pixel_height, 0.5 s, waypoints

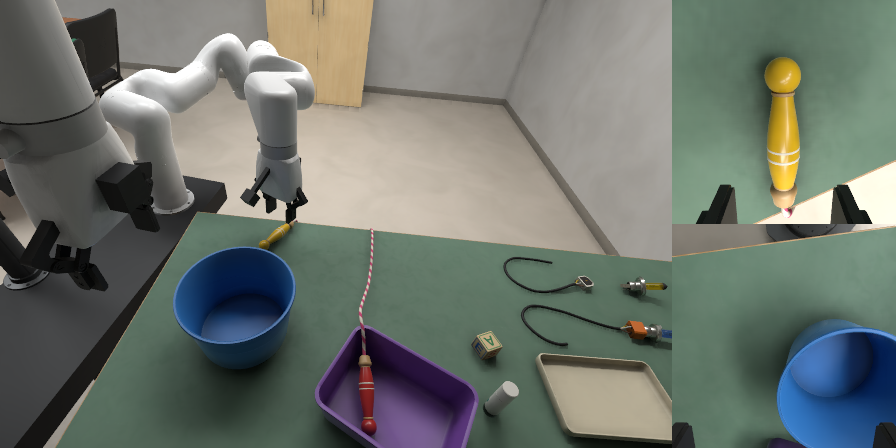R -238 310 279, 0 100 0, 21 0 98, 89. L -97 520 618, -1 100 -4, -83 1 55, 52. Camera 604, 4 67 74, 100 -7 0

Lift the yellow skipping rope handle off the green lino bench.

R120248293 L283224029499499500500
